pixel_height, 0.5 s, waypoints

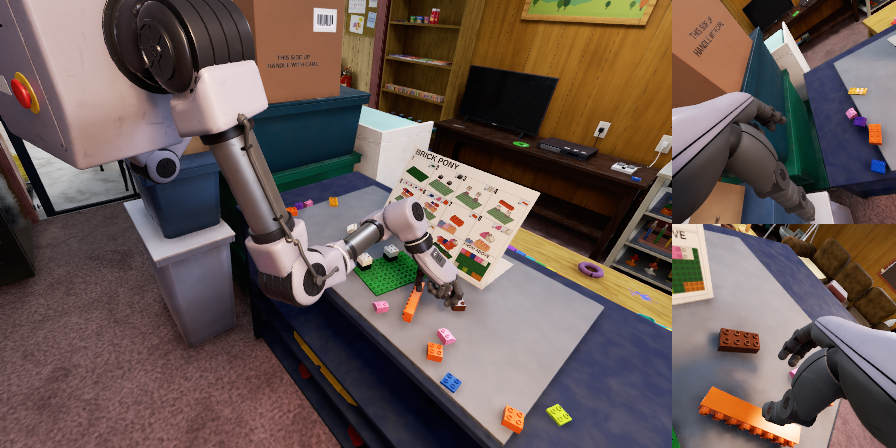R 274 566 594, 0 100 0, 85 0 -52, 58, tips 15 10 124, 24 83 125, 5 83 125, -11 40 66, -27 38 59. L -332 290 1068, 0 100 0, -56 0 -83, 96, tips 15 12 123, 26 -105 124, 5 -106 125, -16 -106 122, -40 -102 103. Base. Camera 642, 3 53 84, 100 -5 0

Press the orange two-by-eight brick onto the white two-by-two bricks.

R432299055500500500500t500501500i500499500m500499500r500500500l500500500 L226115352
